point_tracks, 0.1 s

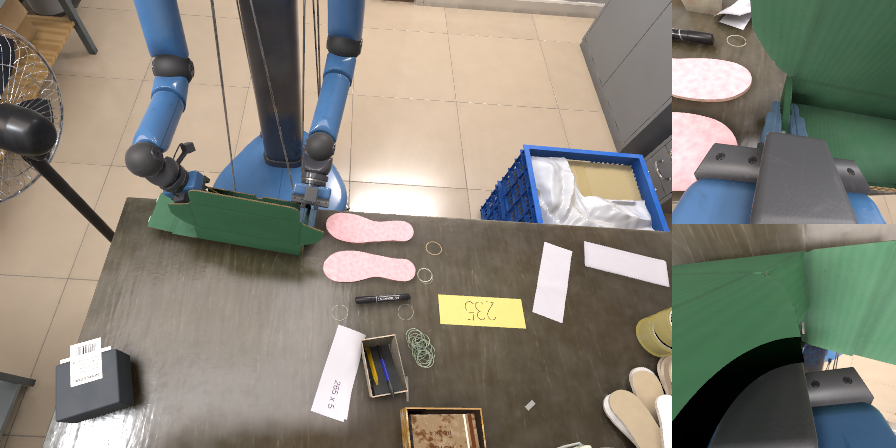R -319 -53 1057, 40 38 83, -91 13 38, 0. L -80 23 1043, -18 98 0, -98 -18 -5, 12. Base. Camera 973, 5 -47 -88
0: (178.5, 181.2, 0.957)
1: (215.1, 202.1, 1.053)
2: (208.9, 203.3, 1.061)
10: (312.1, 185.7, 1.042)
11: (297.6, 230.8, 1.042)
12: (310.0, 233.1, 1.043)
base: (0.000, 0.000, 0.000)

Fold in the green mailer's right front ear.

0: (182.1, 182.3, 0.958)
1: (218.8, 200.8, 1.057)
2: (212.7, 202.0, 1.064)
10: (312.2, 186.1, 1.046)
11: (298.6, 231.3, 1.044)
12: (309.1, 233.2, 1.045)
